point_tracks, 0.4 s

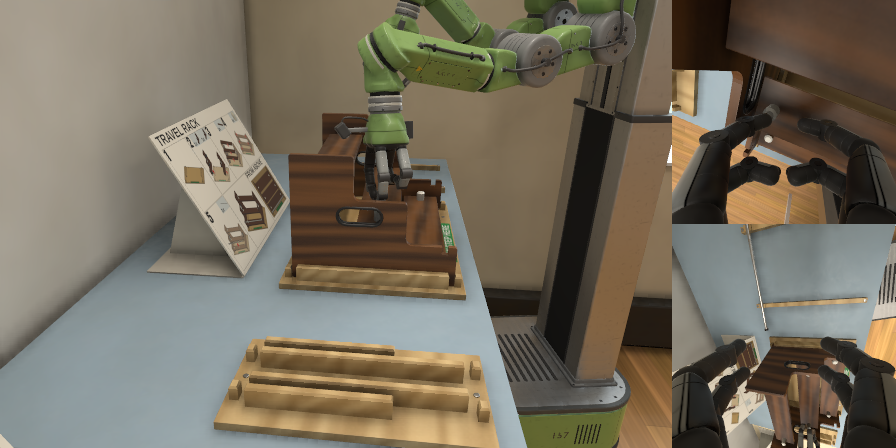R 131 -380 1317, -29 92 28, 94 32 -8, 82, tips 18 -49 146, 18 49 147, -18 49 147, -18 -49 147. L 92 -48 925, 4 98 20, -18 -19 96, 26, tips 18 21 137, 18 -21 146, -18 -11 109, -18 11 108. Base. Camera 458, 0 -93 -38
0: (400.8, 28.0, 1.284)
1: (366.9, 69.7, 1.322)
2: (404.6, 81.5, 1.313)
3: (0.018, -0.049, 0.146)
4: (0.018, 0.049, 0.147)
5: (-0.018, 0.049, 0.147)
6: (-0.018, -0.049, 0.147)
10: (384.6, 129.1, 0.900)
11: (382.2, 194.7, 0.947)
12: (389.4, 198.3, 0.902)
13: (0.018, 0.021, 0.137)
14: (0.018, -0.021, 0.146)
15: (-0.018, -0.011, 0.109)
16: (-0.018, 0.011, 0.108)
base: (0.000, 0.000, 0.000)

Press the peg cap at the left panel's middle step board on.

0: (400.9, 28.0, 1.284)
1: (366.9, 69.6, 1.322)
2: (404.7, 81.5, 1.313)
3: (0.018, -0.050, 0.146)
5: (-0.018, 0.048, 0.147)
6: (-0.018, -0.050, 0.147)
10: (384.2, 136.2, 0.906)
11: (381.9, 201.1, 0.953)
12: (389.0, 205.0, 0.908)
14: (0.018, -0.021, 0.147)
15: (-0.018, -0.012, 0.108)
16: (-0.018, 0.011, 0.109)
